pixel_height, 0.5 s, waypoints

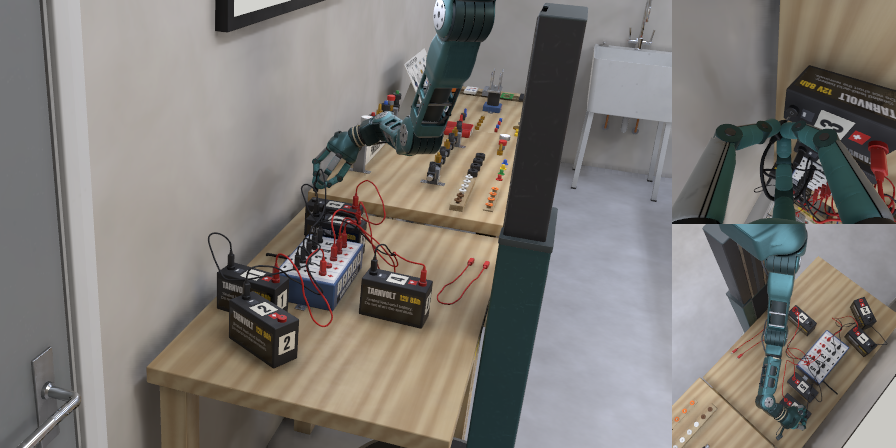R 4 742 2021, -51 83 -23, 72 27 -64, 5, tips 0 -14 151, 3 2 151, -12 7 151. Base. Camera 888, 3 39 92, 100 -6 0

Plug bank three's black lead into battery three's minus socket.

R319186134500499499495t499509496i500499500m508489494 B500500500
